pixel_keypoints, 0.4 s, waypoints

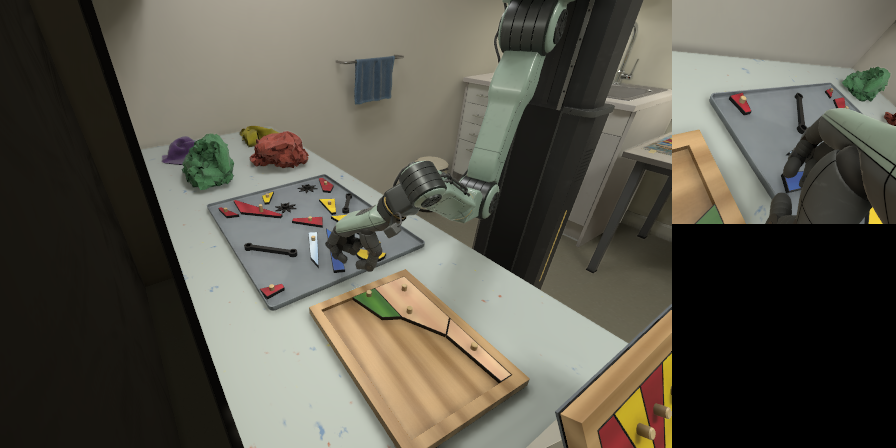R 37 95 805, -4 86 51, -85 -29 43, 10, tips 23 36 129, 24 77 130, 8 52 89, -13 48 79. Base. Camera 566, -2 -85 -53

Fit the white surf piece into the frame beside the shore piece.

R482453650486515644480509645t500501500i500500500m500500501r500500499 B500500500
